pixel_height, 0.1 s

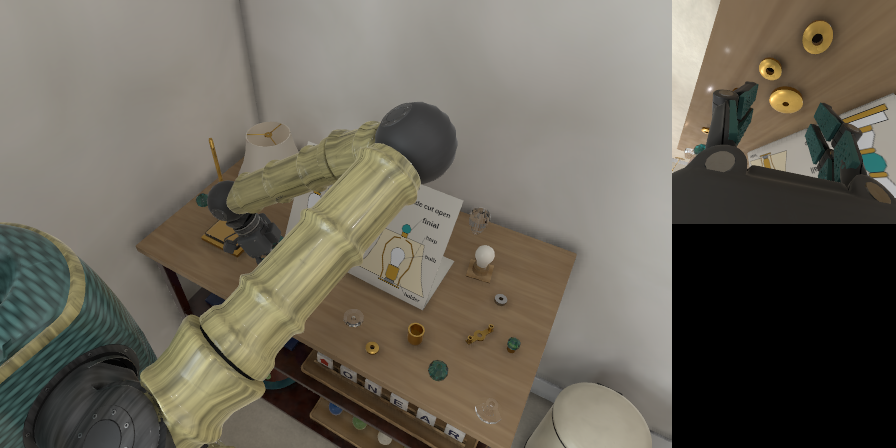R -150 876 729, 42 91 -4, 11 -1 99, 71. Base. Camera 943, -2 71 70, 100 3 0

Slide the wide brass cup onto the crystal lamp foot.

R285265068502507518500 B500500500
